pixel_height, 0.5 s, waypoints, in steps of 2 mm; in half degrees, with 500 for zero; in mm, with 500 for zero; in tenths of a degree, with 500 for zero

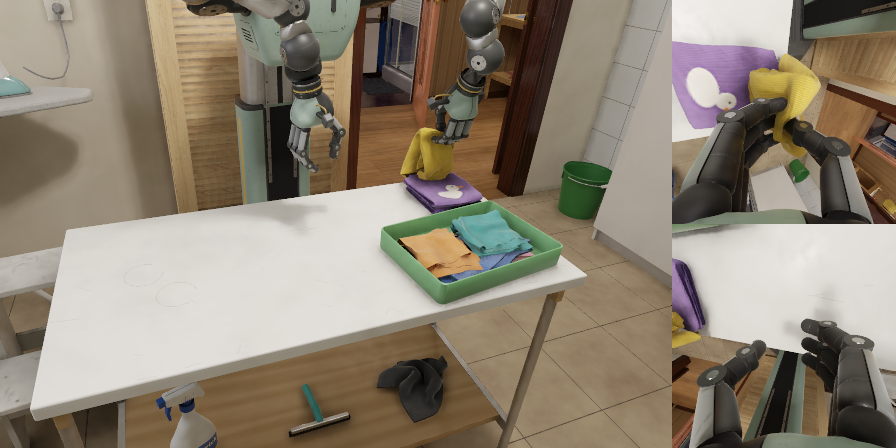R -20 417 983, 19 98 9, -85 21 -48, 40, tips 0 -30 145, 23 28 147, 0 28 147, -23 28 147. L 276 413 1138, -18 90 41, -34 -44 83, 2, tips 0 7 143, 23 -6 144, 0 -13 147, -23 -7 145. Base. Camera 1374, 2 51 86, 100 -3 0

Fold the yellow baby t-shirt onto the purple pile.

R320156479500500500499t500500500i500500500m500500500r500500500 L449153464505500502498t500493497i500501499m500508497r500502499 B500500500
